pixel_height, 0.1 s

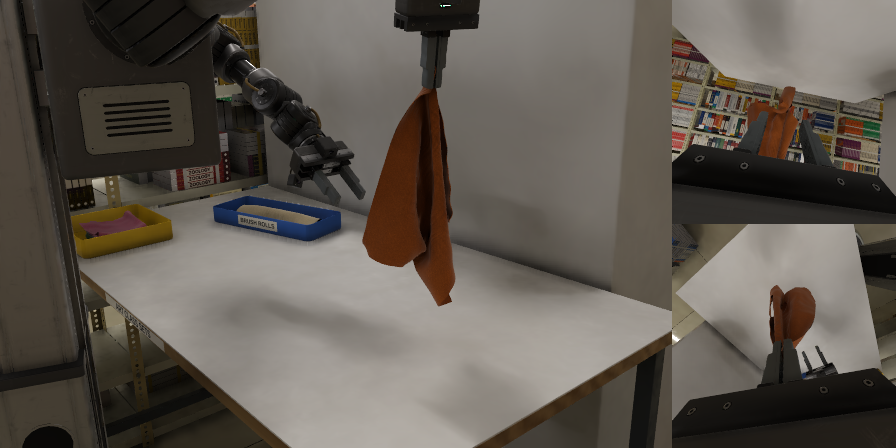R 138 84 993, -5 99 15, -95 0 -31, 2. L 9 300 1174, 48 53 -70, 83 0 56, 44. Base. Camera 514, -1 29 96, 100 4 0

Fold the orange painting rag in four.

R432077432499496499498 L342202198490495494500 B500500500
